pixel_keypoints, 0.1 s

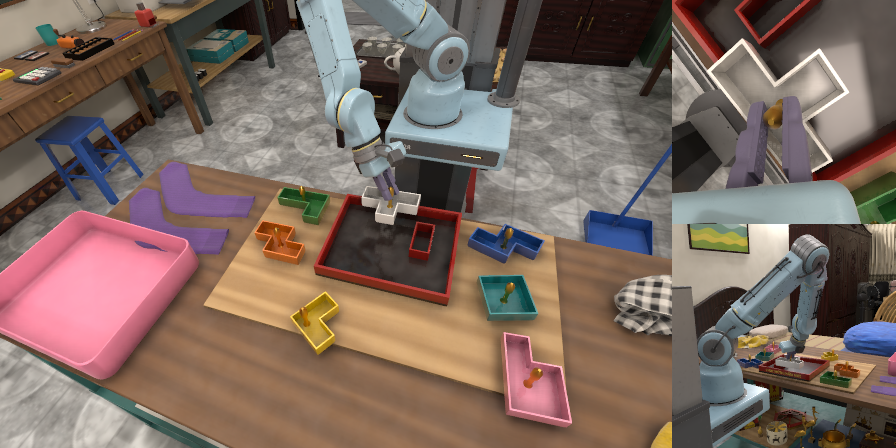R 113 -66 773, 44 84 33, -71 55 -45, 13. Base. Camera 625, -8 -69 -72

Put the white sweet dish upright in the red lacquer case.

R527382505554451503546461506 B500500500
